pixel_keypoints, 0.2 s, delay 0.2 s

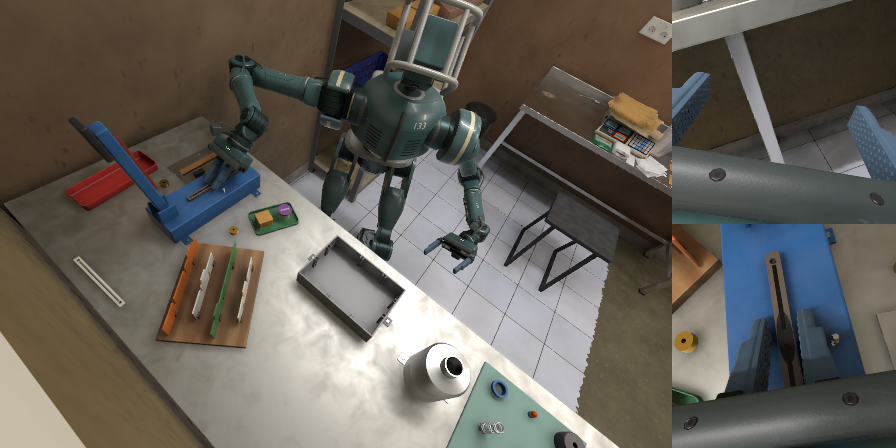R -348 -118 870, -60 79 10, -76 -60 24, 22. L 354 121 1042, -80 44 -41, -59 -44 68, 110. Base. Camera 1585, 19 -56 -81

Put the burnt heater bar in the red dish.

R400384500380441501372431499 L626527500 B500500500
